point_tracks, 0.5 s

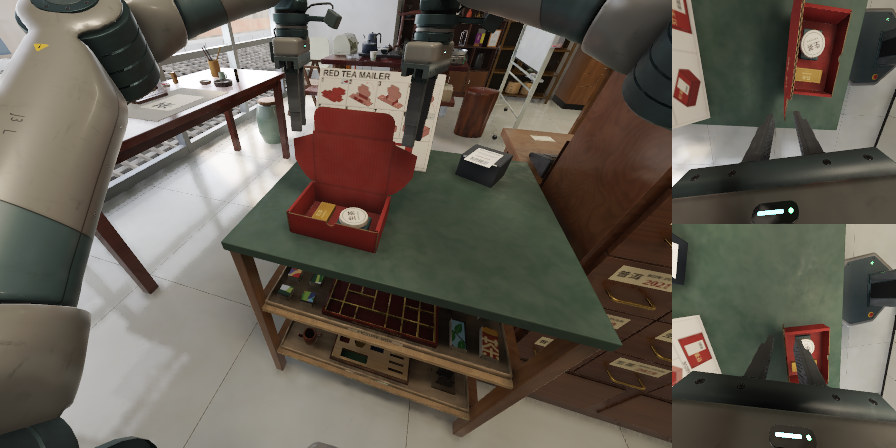R 163 -184 539, -2 79 62, -55 51 -66, 37. L -89 -243 608, -2 78 62, -9 62 -78, 36. Base. Head 13 41. Camera 431, 0 -76 -65
0: (425.1, 71.1, 0.465)
1: (416.1, 132.7, 0.558)
2: (406.7, 140.3, 0.520)
10: (293.4, 62.9, 0.534)
11: (295.2, 125.4, 0.586)
12: (300.1, 118.3, 0.630)
base: (0.000, 0.000, 0.000)
head: (0.220, 0.707)

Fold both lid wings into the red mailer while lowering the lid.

0: (422.9, 84.1, 0.477)
1: (414.5, 142.1, 0.570)
2: (405.1, 150.3, 0.533)
10: (294.2, 73.7, 0.544)
11: (295.9, 134.2, 0.597)
12: (300.7, 126.6, 0.640)
head: (0.222, 0.708)
